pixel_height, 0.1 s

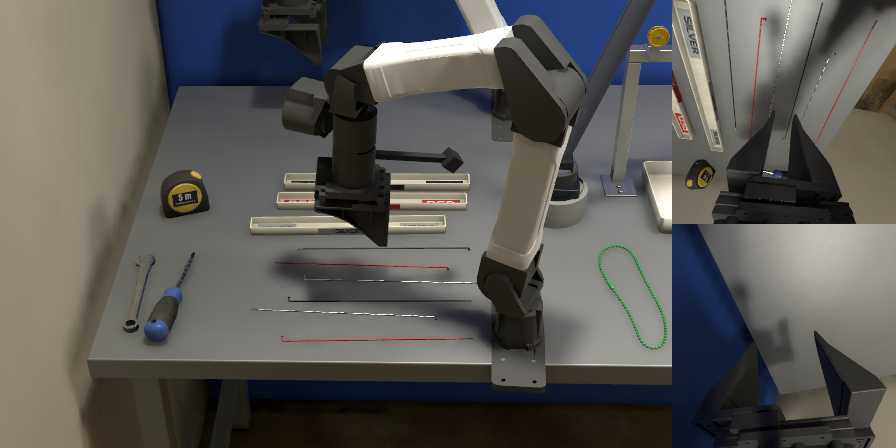R -54 894 1772, 2 100 -2, -11 -2 -99, 75. L 37 916 1249, -5 100 0, -5 0 -100, 24. Camera 1015, -2 58 81, 100 3 0

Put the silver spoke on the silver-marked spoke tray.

L386242069501501497501
